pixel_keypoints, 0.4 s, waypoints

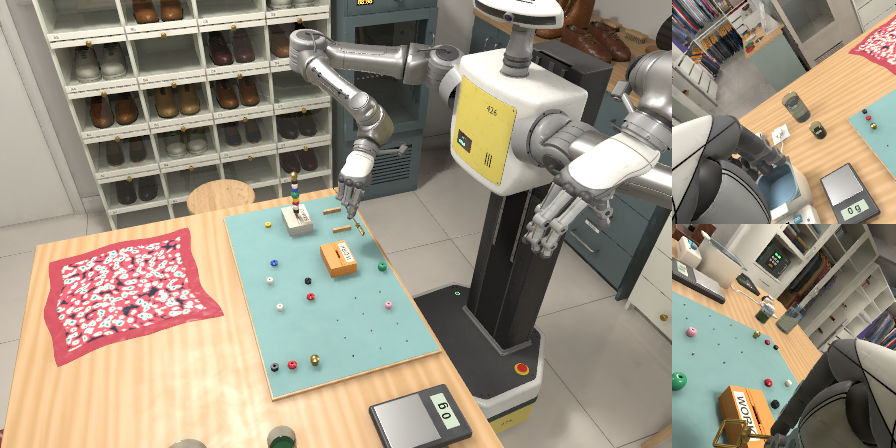R 37 -28 1293, -20 91 37, -34 29 -89, 0, tips 17 42 134, 18 57 135, 7 49 68, -11 47 60. L 332 5 749, 1 78 62, 92 -25 31, 104, tips 9 10 133, 25 -112 135, 6 -113 135, -11 -113 131. Base. Camera 888, -1 -78 -62

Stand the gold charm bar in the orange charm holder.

R533424466510485468511490467t501508497i502492497m500500500r500500500 L754396500762488500695521500 B500500500
